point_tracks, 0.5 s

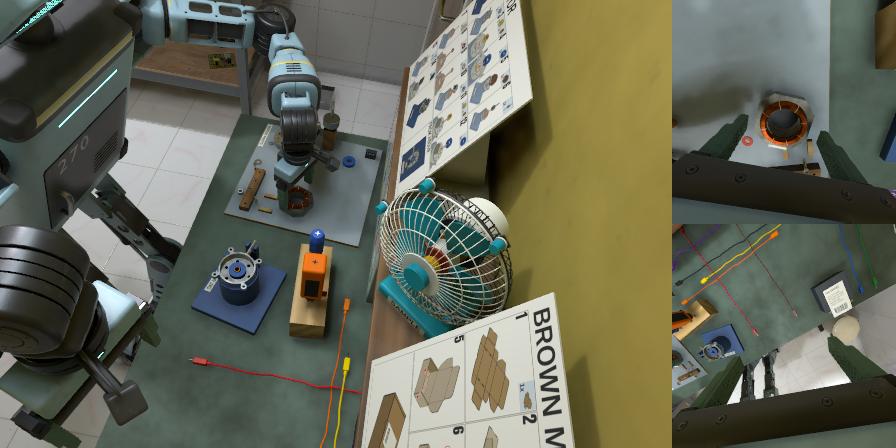R -238 169 495, -9 59 80, -45 69 -56, 110. L -96 -80 1134, -9 59 81, -55 64 -53, 90. Base. Camera 943, 9 -59 -81
0: (68.7, 338.4, 0.398)
1: (151.4, 332.1, 0.531)
2: (62.2, 441.7, 0.458)
10: (296.3, 155.2, 1.037)
11: (281.2, 204.2, 1.104)
12: (308.4, 176.5, 1.163)
base: (0.000, 0.000, 0.000)

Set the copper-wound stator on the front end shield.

0: (68.6, 338.6, 0.398)
1: (151.4, 332.3, 0.531)
2: (62.1, 441.9, 0.458)
10: (296.0, 164.9, 1.063)
11: (281.2, 212.2, 1.130)
12: (307.9, 184.7, 1.188)
